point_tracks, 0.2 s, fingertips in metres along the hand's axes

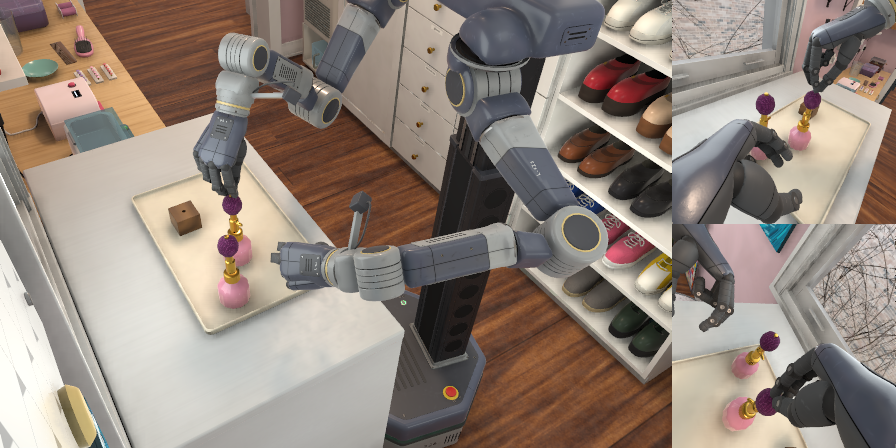R -190 -65 1125, -3 71 70, -36 65 -67, 0, tips 15 43 124, 23 52 125, 7 50 125, -10 40 63, -21 39 57. L -54 51 1084, -1 0 100, 100 3 1, 35, tips 15 -22 124, 23 -72 126, 6 -72 125, -10 -40 66, -21 -39 59. Base. Camera 936, 3 -71 -70
0: (224.2, 133.7, 1.041)
1: (233.1, 184.1, 1.131)
2: (227.9, 190.8, 1.118)
3 thumb: (0.015, 0.043, 0.124)
4 index: (0.023, 0.052, 0.125)
5 middle: (0.007, 0.050, 0.125)
6 ring: (-0.010, 0.040, 0.063)
7 little: (-0.021, 0.039, 0.057)
10: (301.3, 255.5, 0.964)
11: (319.9, 252.6, 1.084)
12: (288.7, 251.5, 1.083)
13 thumb: (0.015, -0.022, 0.124)
14 index: (0.023, -0.072, 0.126)
15 middle: (0.006, -0.072, 0.125)
16 ring: (-0.010, -0.040, 0.066)
17 little: (-0.021, -0.039, 0.059)
base: (0.000, 0.000, 0.000)

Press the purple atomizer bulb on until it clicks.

0: (224.5, 137.3, 1.046)
1: (233.3, 187.1, 1.137)
2: (228.2, 193.8, 1.123)
3 thumb: (0.015, 0.047, 0.123)
4 index: (0.023, 0.051, 0.125)
5 middle: (0.006, 0.048, 0.124)
6 ring: (-0.010, 0.040, 0.061)
7 little: (-0.021, 0.039, 0.054)
14 index: (0.023, -0.072, 0.125)
16 ring: (-0.010, -0.040, 0.065)
